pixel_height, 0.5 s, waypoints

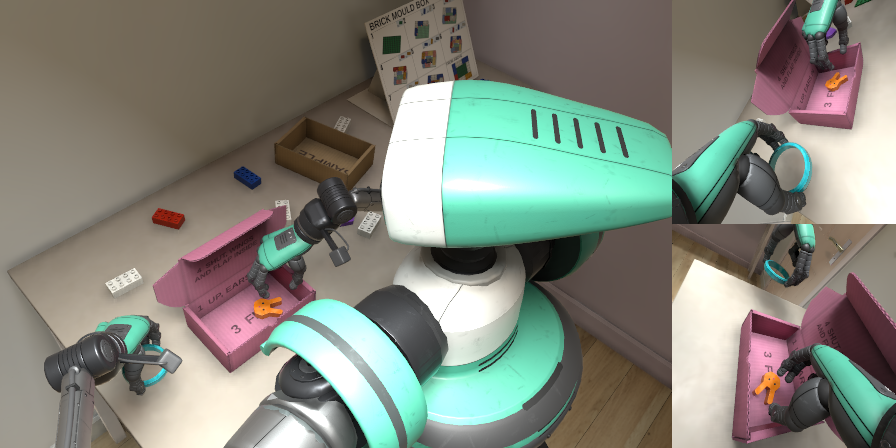R -61 866 650, 0 100 1, -97 0 -25, 38, tips 15 22 124, 24 75 126, 6 74 126, -10 40 66, -21 39 60. L -265 832 461, 1 100 2, 1 2 -100, 68, tips 17 -5 124, 24 -88 126, 6 -87 125, -10 -43 56, -22 -42 51. Base. Camera 945, 4 73 69, 100 -5 0

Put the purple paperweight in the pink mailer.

R305263106500483499510t500492500i500504500m500506499r500500500l500500500 L144362113500500500485t500483499i499509500m500507499r500500500l501501501 B500500500
